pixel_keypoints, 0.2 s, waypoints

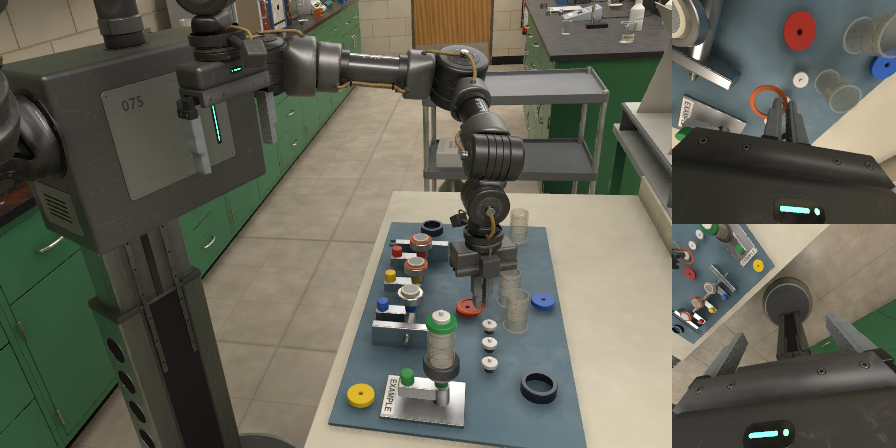R -132 -101 739, 9 88 46, -62 41 -67, 110. L 275 143 1039, 10 88 46, 99 -14 5, 7. Camera 738, -9 -88 -46

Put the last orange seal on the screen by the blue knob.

R385251501435365500363411500 L620509513624590512614592513
